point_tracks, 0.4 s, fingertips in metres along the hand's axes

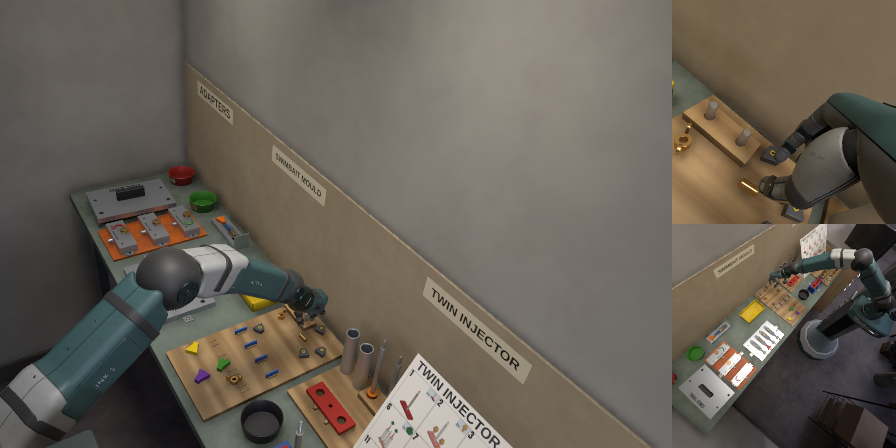R -74 243 1371, -21 74 64, 75 -30 59, 10, tips 15 29 124, 15 64 126, 6 43 74. Base. Camera 1069, 12 -82 -57
0: (314.6, 287.3, 1.293)
1: (301.3, 320.9, 1.362)
2: (310.4, 316.1, 1.379)
3 thumb: (0.015, 0.029, 0.124)
4 index: (0.015, 0.064, 0.126)
5 middle: (0.006, 0.043, 0.074)
base: (0.000, 0.000, 0.000)

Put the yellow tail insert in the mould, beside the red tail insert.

0: (311.5, 300.2, 1.321)
1: (298.9, 332.9, 1.388)
2: (307.6, 328.0, 1.406)
